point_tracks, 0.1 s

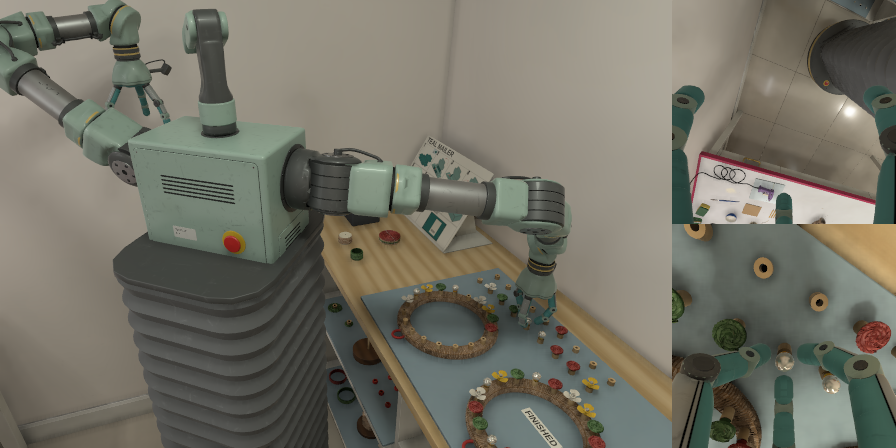R 493 241 1212, 1 88 48, 30 45 -84, 28, tips 0 -22 146, 19 11 147, -19 11 146. L -505 -270 1222, 1 88 47, 94 15 -30, 142, tips 0 82 147, 71 -41 147, -71 -41 147. Base. Camera 1657, -1 -88 -48
0: (536.5, 278.5, 1.155)
1: (521.5, 311.3, 1.232)
2: (533.5, 322.8, 1.192)
3: (0.000, -0.022, 0.146)
4: (0.019, 0.011, 0.147)
5: (-0.019, 0.011, 0.146)
10: (129.8, 70.6, 1.165)
11: (165.9, 121.3, 1.198)
12: (114.7, 115.9, 1.247)
13: (0.000, 0.082, 0.147)
14: (0.071, -0.041, 0.147)
15: (-0.071, -0.041, 0.147)
base: (0.000, 0.000, 0.000)

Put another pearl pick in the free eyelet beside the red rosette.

0: (536.3, 280.1, 1.157)
1: (521.3, 312.8, 1.234)
2: (533.4, 324.4, 1.194)
3: (0.000, -0.022, 0.147)
5: (-0.020, 0.011, 0.147)
10: (129.6, 70.5, 1.165)
11: (165.8, 121.2, 1.198)
12: (114.6, 115.9, 1.247)
